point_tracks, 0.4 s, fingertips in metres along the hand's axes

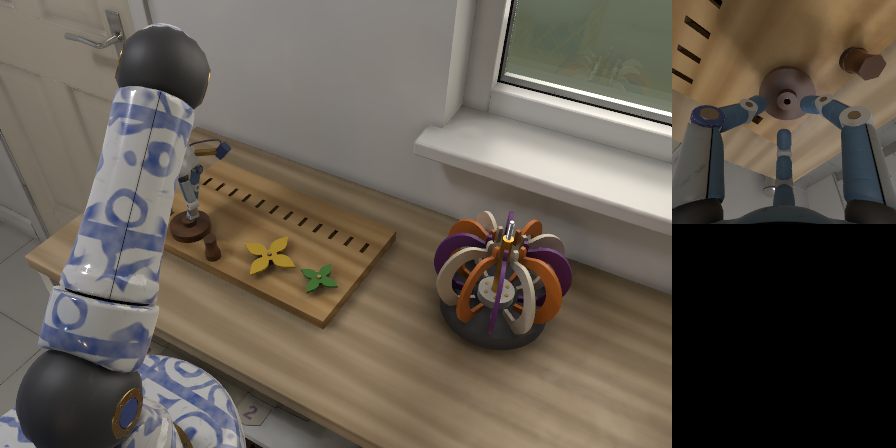R -279 -34 1132, 2 73 69, -41 64 -65, 42, tips 0 -29 147, 25 14 147, -25 14 147. Base. Camera 816, -2 -73 -68
0: (168.6, 151.4, 1.049)
1: (191.8, 194.0, 1.152)
2: (172.6, 214.7, 1.111)
3 thumb: (0.000, -0.029, 0.147)
4 index: (0.025, 0.014, 0.147)
5 middle: (-0.025, 0.014, 0.147)
base: (0.000, 0.000, 0.000)

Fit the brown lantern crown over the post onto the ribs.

0: (173.8, 165.2, 1.064)
1: (193.8, 208.8, 1.162)
2: (180.0, 224.1, 1.132)
3 thumb: (0.000, -0.021, 0.147)
4 index: (0.017, 0.009, 0.147)
5 middle: (-0.017, 0.010, 0.147)
